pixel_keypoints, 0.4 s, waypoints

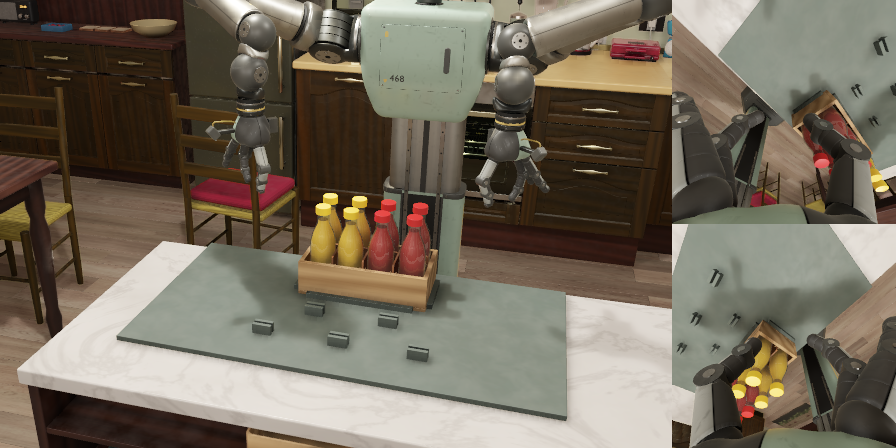R -177 -95 1574, -1 91 41, -49 -36 79, 53, tips 0 -36 145, 23 102 129, 0 35 147, -23 103 129. L 342 -57 1511, -2 91 40, -87 18 -45, 45, tips 0 32 145, 23 -100 132, 0 -31 146, -23 -102 129. Base. Camera 824, 1 -91 -41

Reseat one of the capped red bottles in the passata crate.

done
